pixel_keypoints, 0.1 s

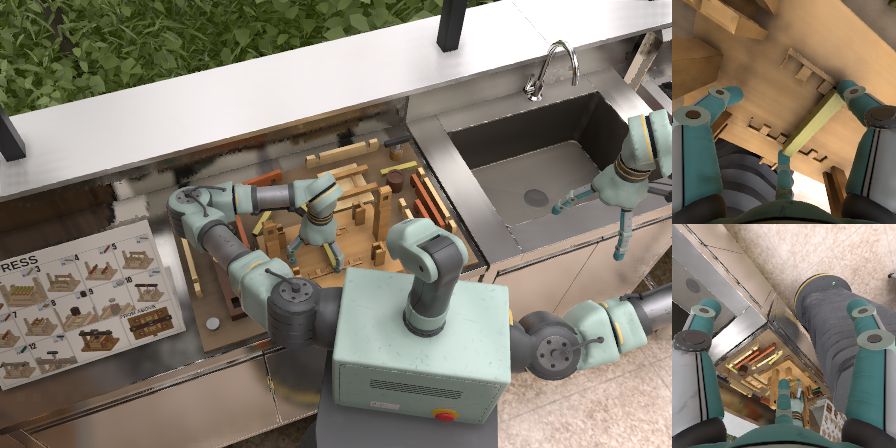R 518 -8 1198, -1 57 82, -74 55 -39, 142, tips 0 -82 147, 71 41 147, -71 41 147. L -50 73 1516, -8 60 80, 14 -78 61, 116, tips 0 72 147, 51 -29 147, -58 -34 146. Base. Camera 1352, 0 -57 -82

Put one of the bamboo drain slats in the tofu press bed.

R784435500 L483501500483514498476573505t500496501i500500500m504506501 B500500500
